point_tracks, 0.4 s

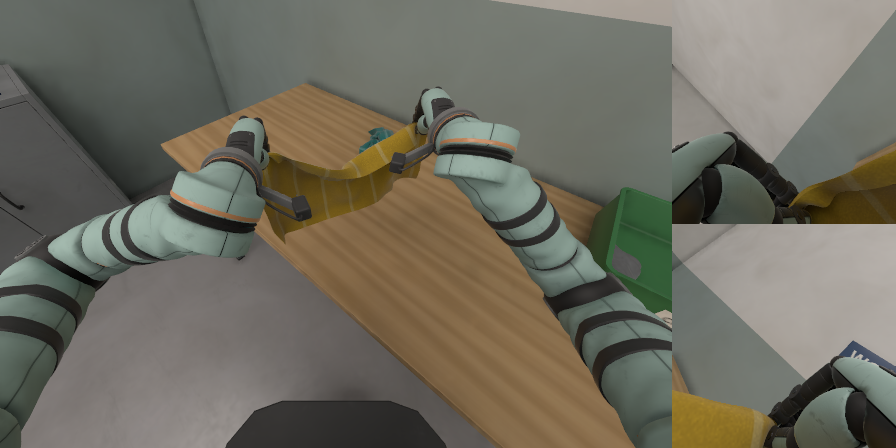R 151 -183 462, 2 -4 100, 2 -100 -5, 0, tips 13 32 105, 18 44 106, 4 45 107. L -116 -114 407, -6 -4 100, 7 100 5, 0, tips 13 -29 105, 17 -41 105, 4 -40 106. Base. Head 0 42. Camera 543, 0 -63 -77
0: (444.9, 91.6, 0.342)
1: (417.7, 128.3, 0.462)
2: (418.1, 117.1, 0.461)
3: (0.013, 0.032, 0.105)
4: (0.018, 0.044, 0.106)
5: (0.004, 0.045, 0.107)
10: (238.5, 126.7, 0.287)
11: (263.0, 158.1, 0.407)
12: (261.9, 145.5, 0.406)
13: (0.013, -0.029, 0.105)
14: (0.017, -0.041, 0.105)
15: (0.004, -0.040, 0.106)
base: (0.000, 0.000, 0.000)
head: (0.001, 0.735)

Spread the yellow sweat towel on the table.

0: (444.6, 87.9, 0.357)
1: (417.8, 123.9, 0.477)
2: (418.1, 113.1, 0.476)
3: (0.016, 0.059, 0.092)
4: (0.016, 0.025, 0.097)
5: (0.004, 0.035, 0.101)
10: (246.5, 123.9, 0.296)
11: (268.0, 154.9, 0.417)
12: (266.9, 142.3, 0.415)
13: (0.016, -0.057, 0.093)
14: (0.016, -0.024, 0.097)
15: (0.004, -0.030, 0.101)
head: (0.000, 0.734)
